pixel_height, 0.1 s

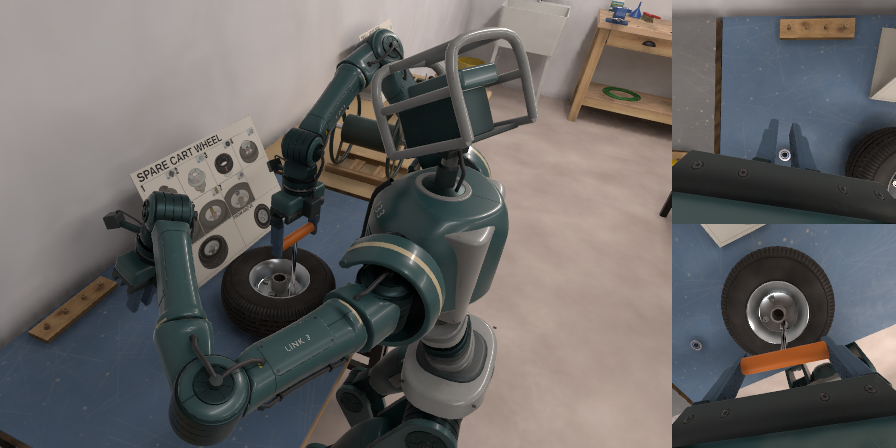R -21 634 865, -1 100 0, 60 0 80, 100. L -279 652 673, -33 94 5, 54 14 83, 17. Base. Camera 844, 6 56 83, 100 -10 0

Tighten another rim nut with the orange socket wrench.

R294238209500506500490 L139300192 B500500500
